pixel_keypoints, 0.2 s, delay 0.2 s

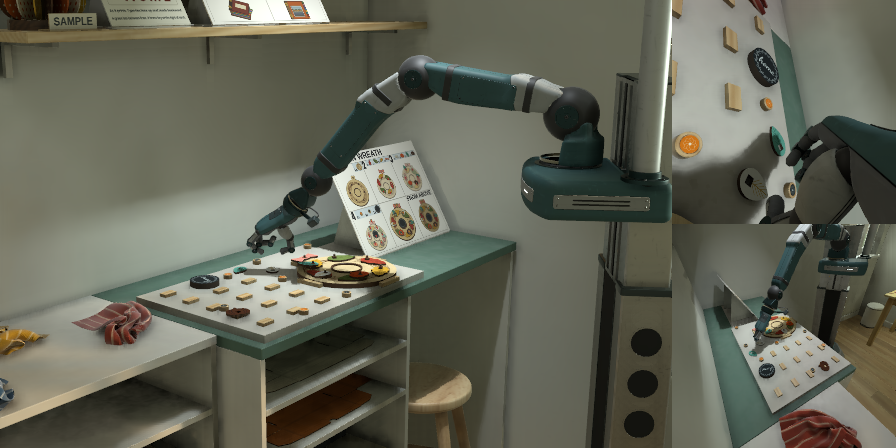R -160 77 2280, 0 83 56, -100 1 -1, 24, tips 16 20 106, 17 74 108, 6 43 74. Base. Camera 676, 0 -97 -24

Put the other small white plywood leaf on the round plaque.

R434503503446561503426561503t500499500i500500500m500500500 B500500500
